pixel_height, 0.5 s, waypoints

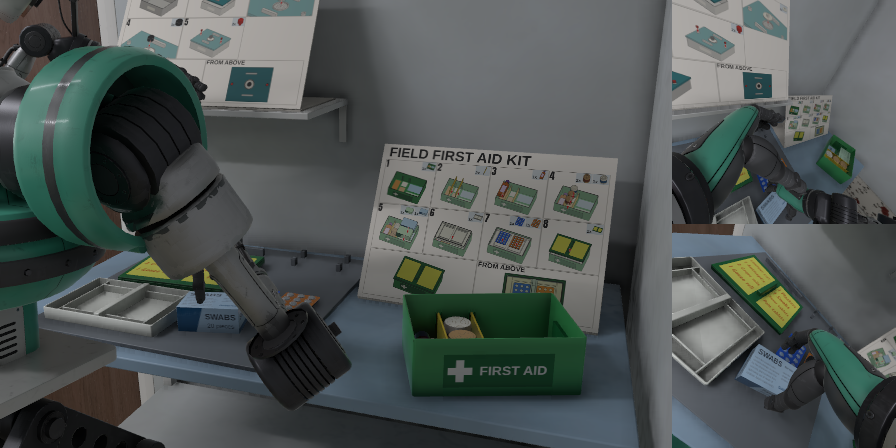R -215 423 1049, 0 100 0, 13 0 99, 82, tips 15 -2 124, 23 95 125, 6 95 125, -9 40 66, -21 39 59. L -263 121 1111, 71 55 -43, -55 7 -83, 96, tips 15 12 123, 21 -106 124, 4 -106 125, -13 -107 122, -28 -104 102. Base. Camera 507, 0 29 96, 100 1 0

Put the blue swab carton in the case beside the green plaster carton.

R212299053500498500499t500501500i500499500m500499500r500500500l500500500 L173094386 B500500500
